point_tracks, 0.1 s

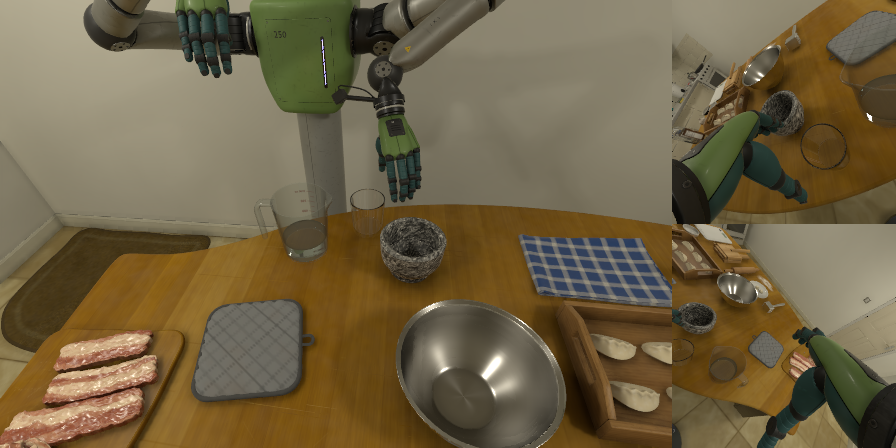R -186 -278 611, 7 75 66, 18 64 -75, 96, tips 15 -36 106, 21 130 107, 4 131 108, -13 131 105, -30 124 85. L 118 -95 786, 7 75 66, -17 -64 75, 96, tips 15 12 123, 21 -106 124, 4 -106 125, -13 -107 122, -28 -104 102. Camera 587, -7 -75 -66
0: (205.9, -22.8, 0.532)
1: (228.5, 51.8, 0.655)
2: (225.5, 72.1, 0.568)
3: (0.015, -0.036, 0.106)
4: (0.021, 0.130, 0.107)
5: (0.004, 0.131, 0.108)
6: (-0.013, 0.131, 0.105)
7: (-0.030, 0.124, 0.085)
10: (390.3, 130.1, 0.707)
11: (381.3, 166.4, 0.829)
12: (396.3, 195.4, 0.742)
13: (0.015, 0.012, 0.123)
14: (0.021, -0.106, 0.124)
15: (0.004, -0.106, 0.125)
16: (-0.013, -0.107, 0.122)
17: (-0.028, -0.104, 0.102)

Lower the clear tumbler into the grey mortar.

0: (205.7, -22.8, 0.532)
1: (228.4, 51.9, 0.655)
2: (225.3, 72.1, 0.568)
4: (0.021, 0.129, 0.107)
5: (0.004, 0.131, 0.109)
6: (-0.013, 0.131, 0.104)
7: (-0.030, 0.124, 0.084)
10: (389.8, 130.2, 0.706)
11: (380.9, 166.5, 0.829)
12: (395.9, 195.5, 0.742)
